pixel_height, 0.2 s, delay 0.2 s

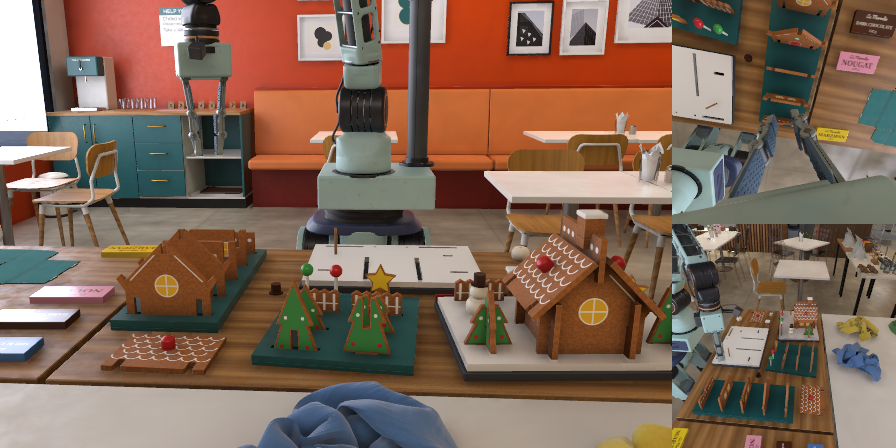R -242 122 1134, 0 100 0, -94 0 -35, 25. Base. Camera 382, 0 24 97, 100 1 0

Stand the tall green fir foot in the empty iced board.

R232162234499476500500 B500500500
